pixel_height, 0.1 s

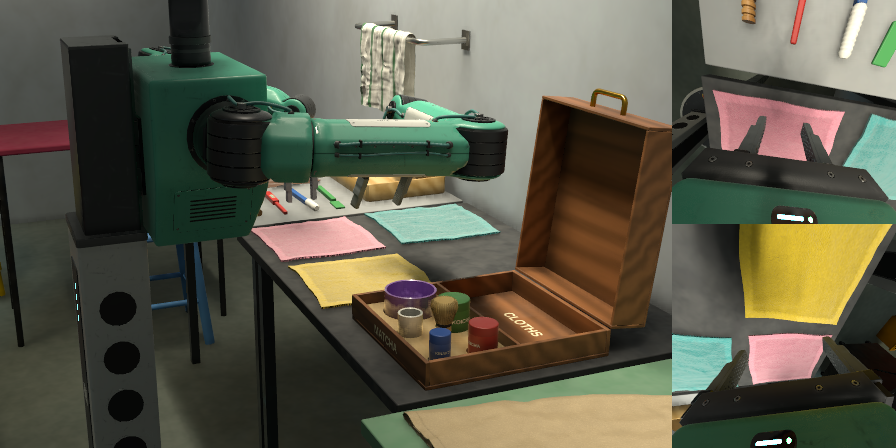R 82 588 2024, -30 94 18, -77 -13 -62, 110. L -92 653 2297, 2 100 -3, 94 -1 35, 52. Base. Camera 732, 0 30 95, 100 1 0

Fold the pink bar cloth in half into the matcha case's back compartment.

R361201133492509494500 L300195079500500500500 B500500500
